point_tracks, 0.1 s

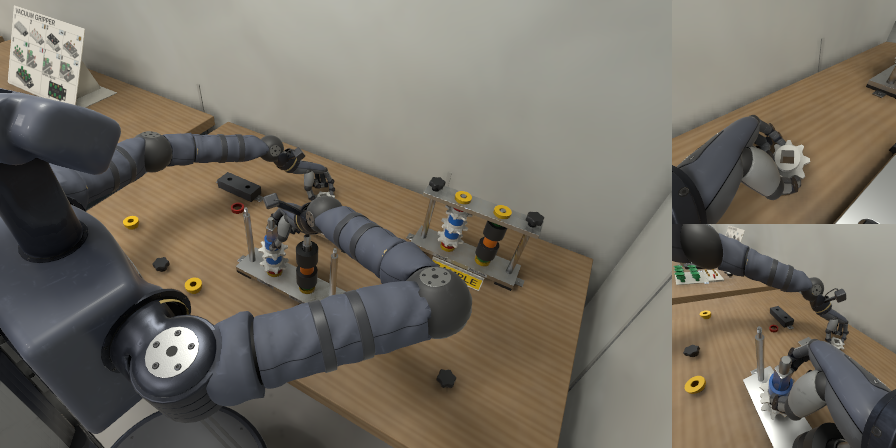R -145 33 993, -51 66 56, -12 -69 71, 31, tips 15 22 124, 24 68 125, 6 68 125, -11 43 56, -22 42 51. L -38 -82 1296, 30 89 35, -72 45 -52, 33, tips 16 -13 124, 15 -78 125, 7 -44 65, -9 -41 58, -21 -39 53. Camera 849, 4 -73 -69
0: (296.3, 202.0, 0.927)
1: (272.7, 245.4, 0.975)
2: (272.3, 229.7, 1.011)
3: (0.015, 0.022, 0.124)
4: (0.024, 0.068, 0.125)
5: (0.006, 0.068, 0.125)
6: (-0.011, 0.043, 0.056)
7: (-0.022, 0.042, 0.051)
10: (309.9, 158.7, 1.254)
11: (316.1, 199.6, 1.283)
12: (328.9, 192.3, 1.310)
13: (0.016, -0.013, 0.124)
14: (0.015, -0.078, 0.125)
15: (0.007, -0.044, 0.065)
16: (-0.009, -0.041, 0.058)
17: (-0.021, -0.039, 0.053)

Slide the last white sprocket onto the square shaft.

0: (296.4, 202.0, 0.927)
1: (272.8, 243.2, 0.981)
2: (272.5, 231.9, 1.006)
3: (0.015, 0.026, 0.124)
4: (0.024, 0.065, 0.125)
5: (0.006, 0.065, 0.125)
7: (-0.022, 0.041, 0.051)
10: (309.4, 155.9, 1.244)
11: (317.4, 196.2, 1.276)
12: (326.8, 191.0, 1.296)
13: (0.016, -0.036, 0.121)
14: (0.017, -0.056, 0.121)
15: (0.007, -0.044, 0.064)
16: (-0.010, -0.042, 0.056)
17: (-0.020, -0.039, 0.052)
